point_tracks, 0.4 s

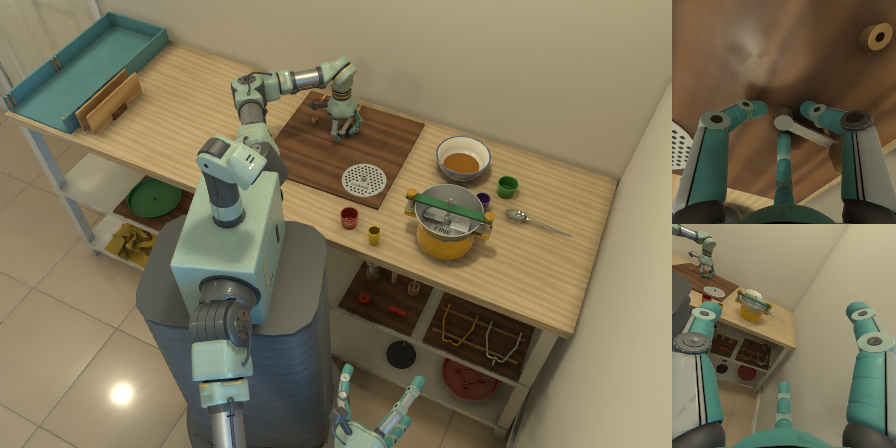R 92 291 1075, 48 -63 62, 88 39 -28, 142, tips 0 -82 147, 71 41 147, -71 41 147. L 19 -297 2016, 1 63 78, -58 -63 52, 44, tips 0 30 146, 26 -15 146, -26 -15 146. Base. Camera 1421, -2 -62 -78
0: (356.9, 451.6, 1.001)
1: (347.0, 370.7, 1.098)
2: (432.0, 414.5, 1.052)
3: (0.000, -0.082, 0.147)
4: (0.071, 0.041, 0.147)
5: (-0.071, 0.041, 0.147)
10: (340.7, 101.9, 1.922)
11: (335.2, 125.3, 2.032)
12: (346.7, 136.3, 1.999)
13: (0.000, 0.030, 0.146)
14: (0.026, -0.015, 0.146)
15: (-0.026, -0.015, 0.146)
base: (0.000, 0.000, 0.000)

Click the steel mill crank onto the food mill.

0: (357.0, 451.6, 1.001)
1: (347.2, 370.8, 1.099)
2: (432.2, 414.6, 1.053)
10: (340.7, 101.9, 1.922)
11: (336.2, 126.2, 2.030)
12: (345.8, 135.5, 2.002)
13: (0.000, 0.024, 0.146)
14: (0.021, -0.012, 0.146)
15: (-0.021, -0.012, 0.146)
